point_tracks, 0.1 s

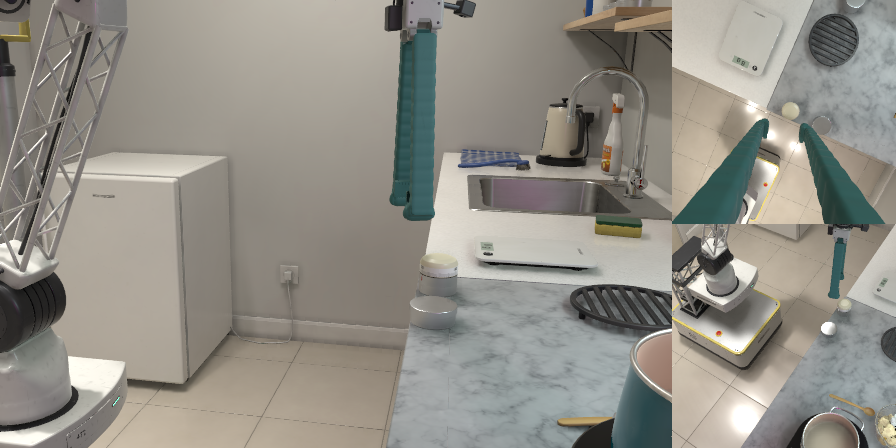R 122 -41 1069, -1 97 24, 12 24 -96, 82. Camera 374, 1 -97 -24
0: (413.4, 123.3, 1.040)
1: (403.5, 191.7, 1.118)
2: (417.9, 204.6, 1.020)

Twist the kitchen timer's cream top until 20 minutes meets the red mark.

done
